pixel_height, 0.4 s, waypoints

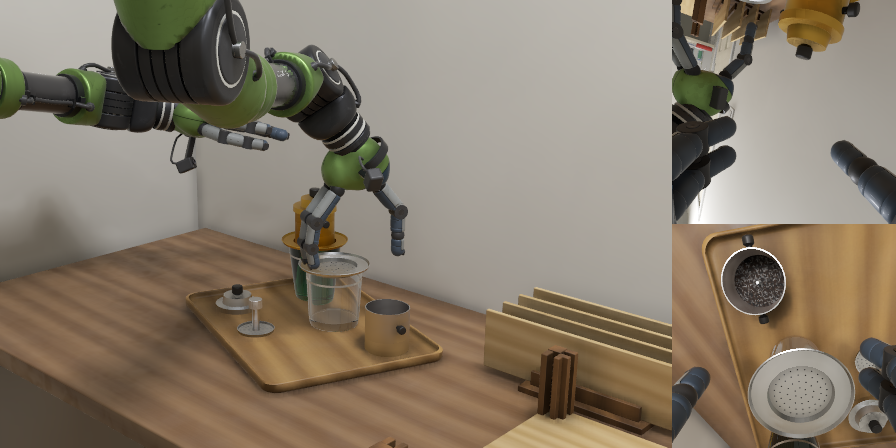R 28 408 1256, 0 100 0, -93 0 -37, 107, tips 0 -63 145, 12 61 147, -12 62 147. L -95 287 1417, 94 17 -28, 25 16 95, 68, tips 0 43 146, 12 -42 147, -12 -42 147. Base. Camera 532, 0 28 96, 100 -1 0

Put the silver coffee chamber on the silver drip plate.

R387285093500487499501t500500500i500500500m500501500 L269134245500499500501t500500500i500499500m500499500 B500500500
